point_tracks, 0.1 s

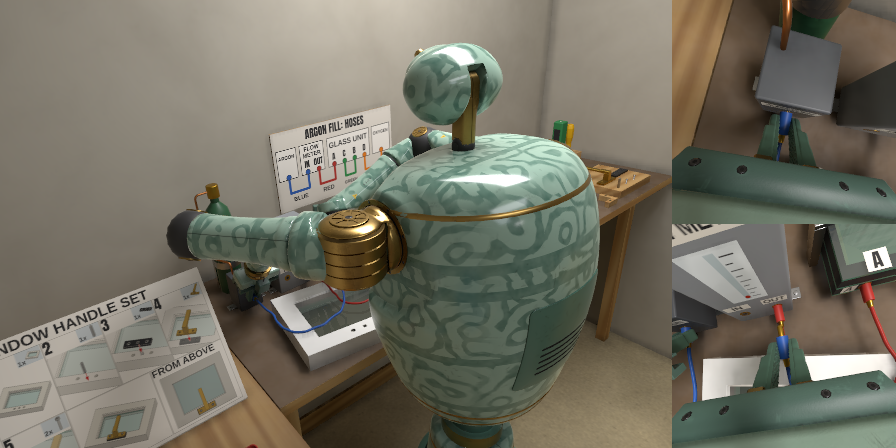R -48 107 1295, -21 63 74, 81 -32 50, 14. L -226 193 1271, -21 64 74, 81 -32 50, 14. Base. Camera 749, -9 -90 -43
0: (326.2, 235.1, 1.206)
1: (312.6, 263.7, 1.286)
2: (322.6, 259.3, 1.303)
10: (256.0, 269.0, 1.182)
11: (257.7, 291.3, 1.279)
12: (246.6, 296.1, 1.262)
base: (0.000, 0.000, 0.000)

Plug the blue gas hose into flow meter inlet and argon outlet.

0: (326.3, 235.0, 1.205)
1: (314.7, 262.7, 1.290)
2: (320.6, 260.2, 1.300)
10: (255.6, 268.9, 1.182)
11: (260.0, 289.3, 1.285)
12: (243.6, 296.5, 1.260)
